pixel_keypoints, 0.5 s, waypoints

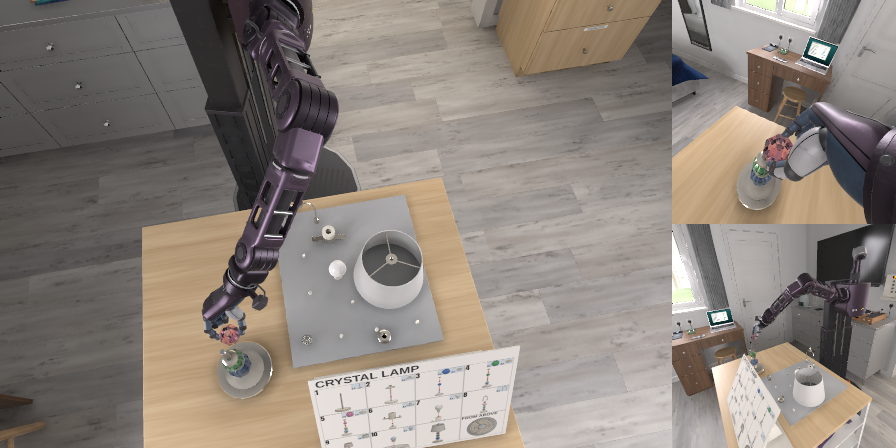R -212 216 970, 12 78 62, -98 20 -5, 22, tips 12 15 104, 12 62 105, 6 37 53, -9 36 47, -18 35 42. Base. Camera 1248, -3 -42 -91

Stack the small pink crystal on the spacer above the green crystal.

R361620494387679494374685494t501515497i502486497m500500501r500500500l500500500 B500500500
